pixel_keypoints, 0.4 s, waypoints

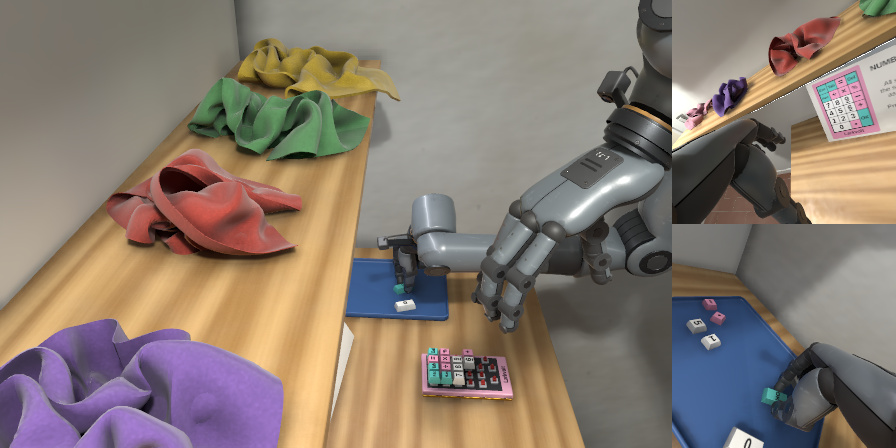R 139 114 1257, 3 88 47, -15 -46 87, 3, tips 17 32 123, 25 59 125, 6 44 73, -13 40 64. L 190 55 574, 3 88 47, 95 -17 27, 96, tips 17 13 122, 29 -106 123, 6 -107 125, -18 -107 121. Camera 715, -3 -88 -47

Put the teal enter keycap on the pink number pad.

R570495493570579495567572491t501502500i500499500m500500500r500500500 L726405500761570500652608500
